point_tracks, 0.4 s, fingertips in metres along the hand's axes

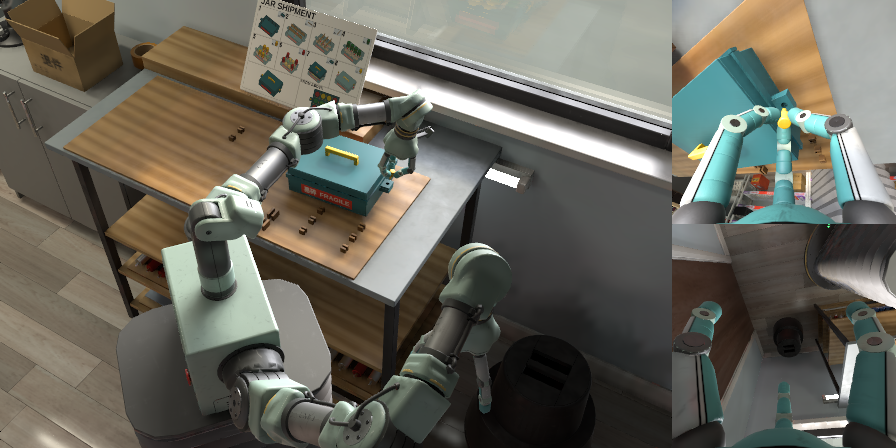R 214 237 1249, 2 69 72, -32 -68 66, 142, tips 0 -82 147, 71 41 147, -71 41 147. L 153 -143 2009, -16 61 77, 87 46 -18, 9, tips 0 13 145, 11 -6 146, -10 -6 146. Base. Camera 2340, -2 -70 -72
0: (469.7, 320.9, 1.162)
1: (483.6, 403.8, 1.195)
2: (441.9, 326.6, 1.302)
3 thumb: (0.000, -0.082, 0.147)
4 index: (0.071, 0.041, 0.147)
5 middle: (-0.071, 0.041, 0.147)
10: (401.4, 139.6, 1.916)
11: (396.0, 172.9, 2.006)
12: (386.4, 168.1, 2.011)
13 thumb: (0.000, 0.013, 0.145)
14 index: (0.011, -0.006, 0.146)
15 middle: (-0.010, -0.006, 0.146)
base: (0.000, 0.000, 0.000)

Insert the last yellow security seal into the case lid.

0: (469.5, 320.8, 1.162)
1: (483.5, 403.7, 1.195)
2: (441.8, 326.5, 1.302)
10: (399.3, 143.1, 1.924)
11: (392.5, 175.3, 2.015)
12: (386.0, 172.1, 2.019)
13 thumb: (0.000, -0.002, 0.137)
14 index: (-0.011, 0.006, 0.131)
15 middle: (0.010, 0.006, 0.131)
